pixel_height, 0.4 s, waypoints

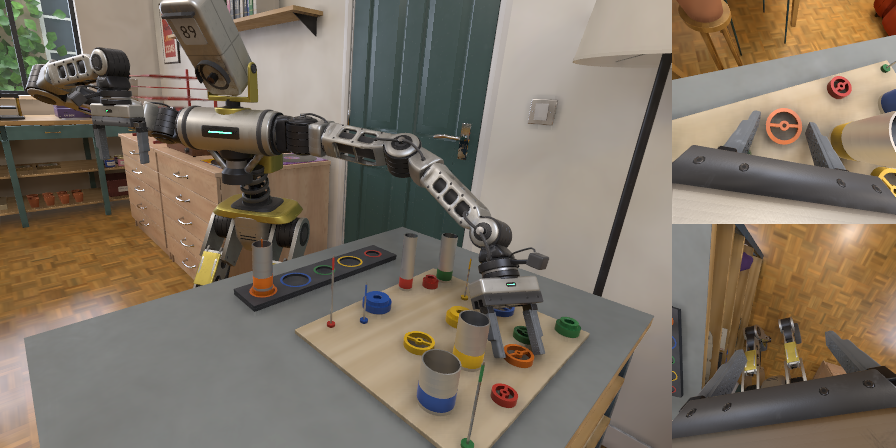R -507 163 923, 0 100 0, -95 0 30, 110. L 327 401 545, 11 76 -64, -98 0 -18, 64. Base. Camera 427, 1 32 95, 100 -4 0

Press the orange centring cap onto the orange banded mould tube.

L517348026500500500473 B500500500
